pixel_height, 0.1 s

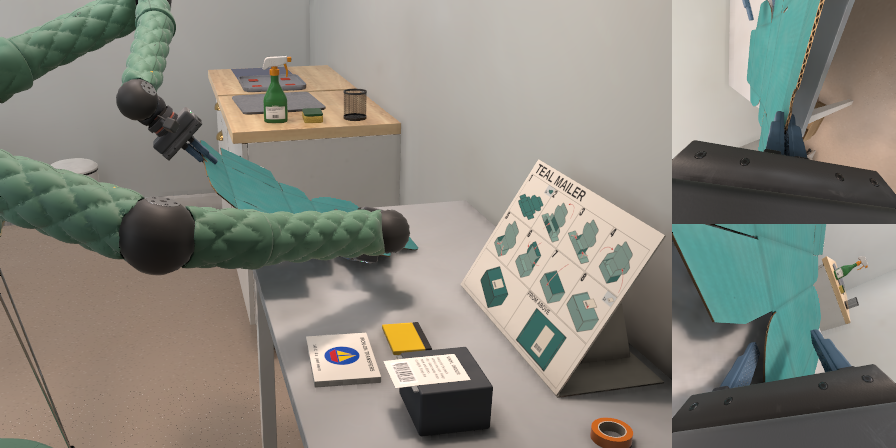R 33 638 1584, -31 40 86, 17 -87 47, 73. L -286 495 1694, 69 71 15, -69 71 -15, 3. Base. Camera 700, 0 36 93, 100 0 0

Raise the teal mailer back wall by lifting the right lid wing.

R351236063500500500460 L209160205500500501498 B500500500
